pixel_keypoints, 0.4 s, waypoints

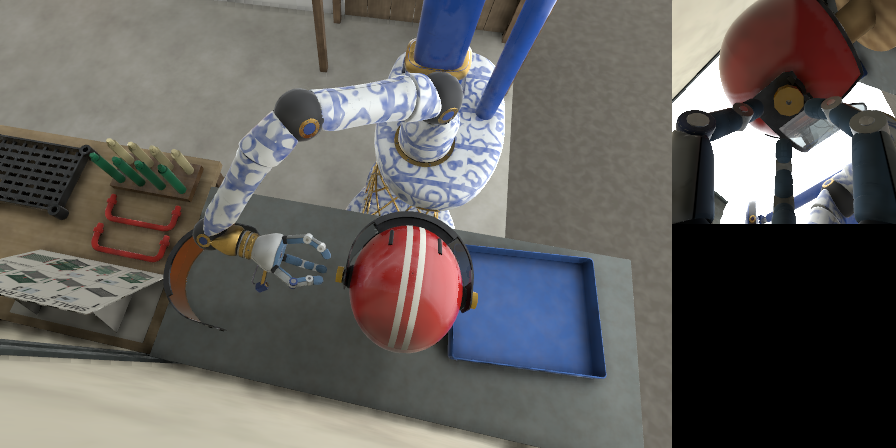R -34 94 819, 96 29 -3, 24 -72 65, 45, tips 0 -30 147, 27 15 147, -27 15 147. Base. Camera 1012, -4 -37 -93

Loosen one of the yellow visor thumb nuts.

R437553521486593526492545493t500501499i500500501m500500501 B500500500
